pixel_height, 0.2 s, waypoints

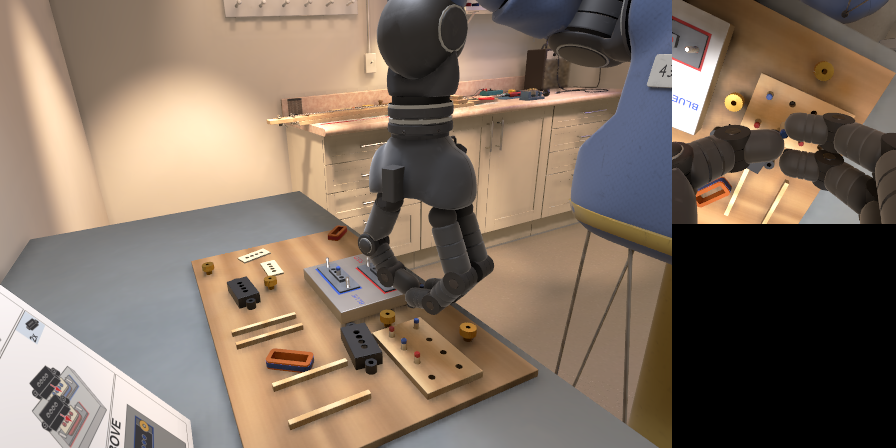R 74 243 401, -1 100 0, 70 0 -71, 0, tips 0 -12 158, 15 10 160, -15 8 160. Camera 319, -2 36 93, 100 6 0

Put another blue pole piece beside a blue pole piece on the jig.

R384266091501472500500t500502499i500497499m500500500
